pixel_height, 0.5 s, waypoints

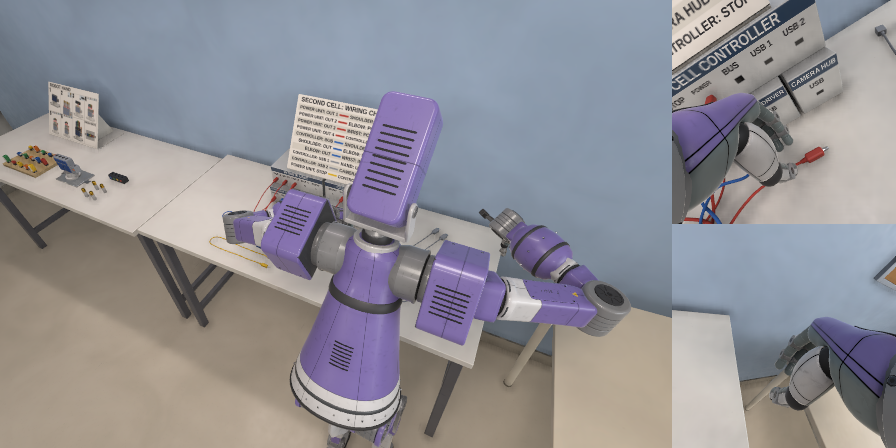R 522 921 820, -2 100 9, 90 -2 44, 25, tips 15 27 124, 24 67 125, 7 66 125, -10 41 66. L 9 1065 1060, 11 99 -4, -46 2 -89, 24, tips 15 -27 124, 24 -66 125, 7 -66 125, -10 -40 66. Base. Camera 1113, -2 69 72, 100 3 0

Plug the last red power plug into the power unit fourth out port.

R508249193500500500501t500500500i500499500m500500500r500500500 L352239014500495500501t500500500i500500500r500500500 B500500500
